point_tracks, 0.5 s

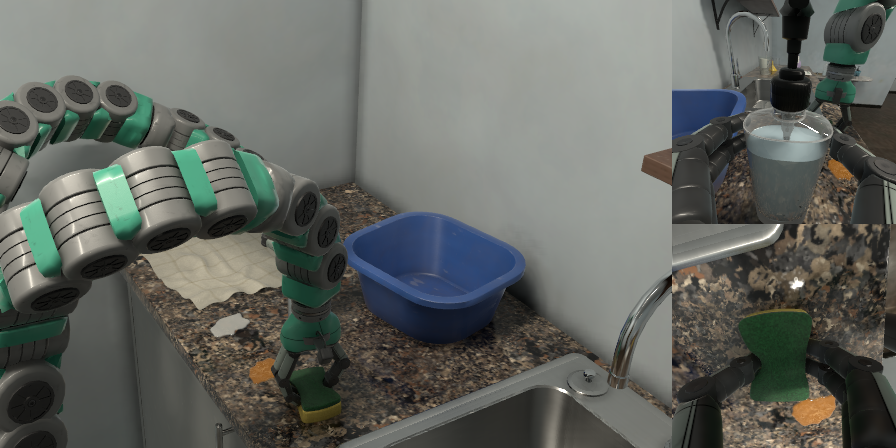R -41 262 1383, -2 88 47, -93 15 -34, 35, tips 0 -28 144, 12 24 146, -12 24 146. L -44 37 1526, 55 55 -63, -82 25 -51, 74, tips 0 49 146, 12 -42 146, -12 -42 146. Camera 1817, 3 -88 -47
0: (309.9, 325.9, 1.326)
1: (325.4, 385.0, 1.392)
2: (292.5, 392.5, 1.373)
3: (0.000, -0.028, 0.144)
4: (0.012, 0.024, 0.146)
5: (-0.012, 0.024, 0.146)
10: (274.5, 207.4, 1.601)
11: (286.7, 251.6, 1.502)
12: (331.8, 237.4, 1.549)
13: (0.000, 0.049, 0.146)
14: (0.012, -0.042, 0.146)
15: (-0.012, -0.042, 0.146)

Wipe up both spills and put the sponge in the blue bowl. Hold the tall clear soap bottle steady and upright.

0: (305.6, 304.5, 1.319)
1: (315.8, 366.8, 1.380)
2: (294.0, 370.3, 1.371)
3: (0.000, -0.015, 0.141)
4: (0.012, 0.014, 0.143)
5: (-0.012, 0.014, 0.143)
10: (274.4, 207.4, 1.601)
11: (290.2, 250.4, 1.506)
12: (328.2, 238.5, 1.546)
13: (0.000, 0.036, 0.145)
14: (0.012, -0.030, 0.146)
15: (-0.012, -0.030, 0.146)
